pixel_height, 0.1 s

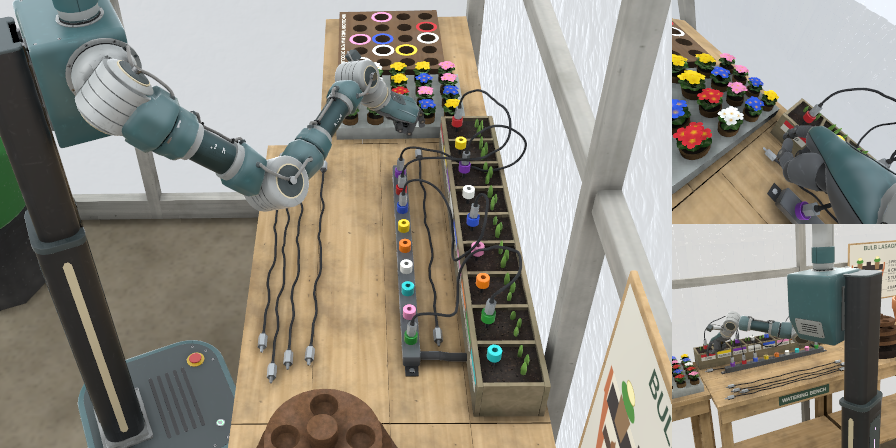R 104 1101 1528, -4 99 14, 97 0 25, 0, tips 32 78 94, 28 110 121, 5 40 64, -10 37 59, -22 37 54. Base. Camera 1192, -2 67 74, 100 3 0

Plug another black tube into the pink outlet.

R399141065t500500500i500500500m500500500r500500500l500500500 B500500500
